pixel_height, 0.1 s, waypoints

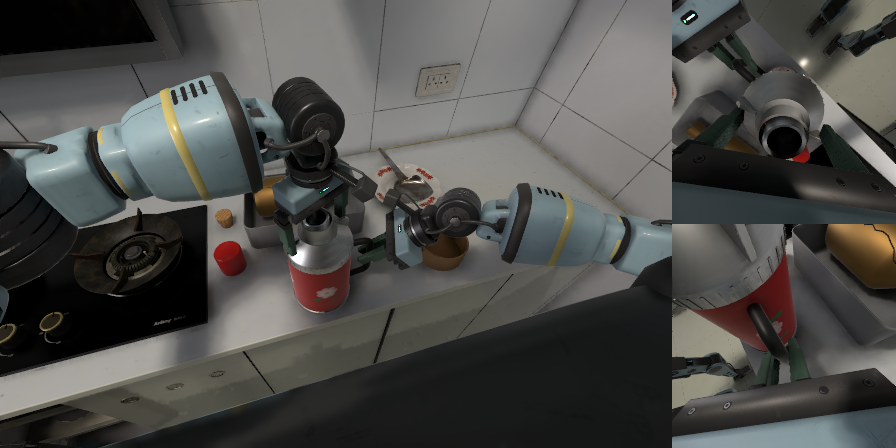R 60 507 354, -71 70 7, 9 -1 100, 14. L -34 387 324, 0 100 0, -71 0 -71, 105. Base. Head -16 49. Camera 610, 0 76 65, 100 0 0

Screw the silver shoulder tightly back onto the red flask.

R363251102500501500487 L317230222498506499499 B500500500 E501500
